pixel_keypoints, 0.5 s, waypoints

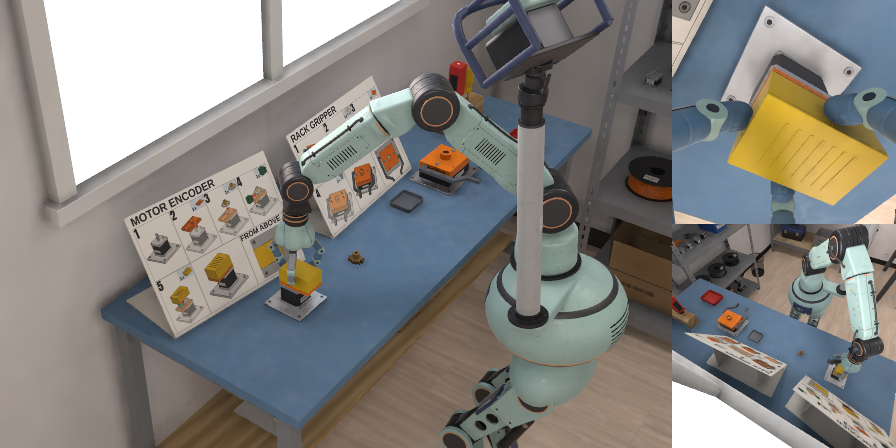R -98 112 2222, -4 81 58, 82 36 -45, 54, tips 0 -31 139, 33 18 140, -33 18 140. Base. Camera 1479, 1 -81 -58

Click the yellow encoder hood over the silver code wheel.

R459511501449565500469579503t500511495i476487489m524487489
